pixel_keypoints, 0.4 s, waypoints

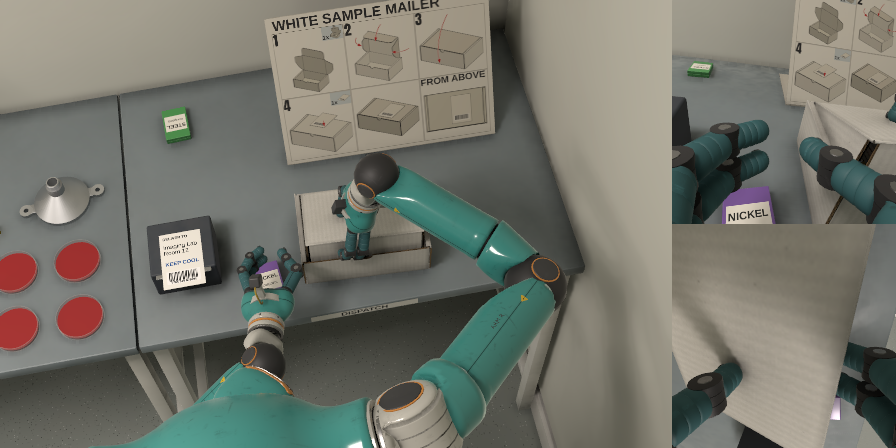R 16 12 1799, -20 38 90, 18 92 -34, 60, tips 0 -37 145, 12 41 147, -12 38 147. L -114 58 1774, 1 -72 70, 98 -12 -13, 20, tips 0 19 145, 12 -18 146, -12 -18 147. Base. Camera 1659, -6 -51 -86

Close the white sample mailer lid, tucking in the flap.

R522460509507496504513540500t500506499i500493499m500492499 L431626500448546500423549501t500500500i500500500m500500500 B500500500
